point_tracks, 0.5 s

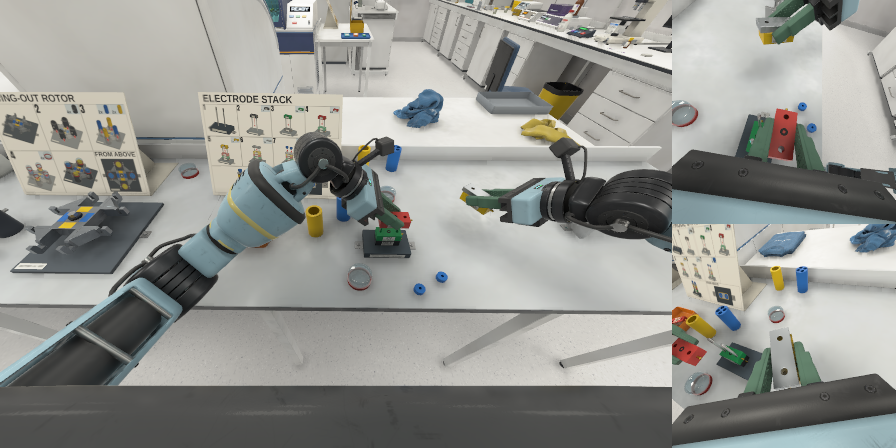R 308 -57 485, -42 -15 89, 86 -39 34, 29. L 123 -15 467, 74 45 50, -1 75 -66, 29. Base. Head 0 49. Camera 499, 0 -66 -75
0: (547.8, 199.8, 0.377)
1: (470.0, 200.6, 0.476)
2: (484.6, 192.6, 0.493)
10: (353.9, 185.0, 0.407)
11: (396.0, 224.7, 0.451)
12: (392.2, 207.6, 0.483)
base: (0.000, 0.000, 0.000)
head: (0.000, 0.849)

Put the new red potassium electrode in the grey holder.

0: (547.9, 199.7, 0.377)
1: (474.4, 198.1, 0.481)
2: (480.4, 194.9, 0.488)
10: (357.1, 176.7, 0.444)
11: (395.4, 209.2, 0.495)
12: (393.9, 203.0, 0.509)
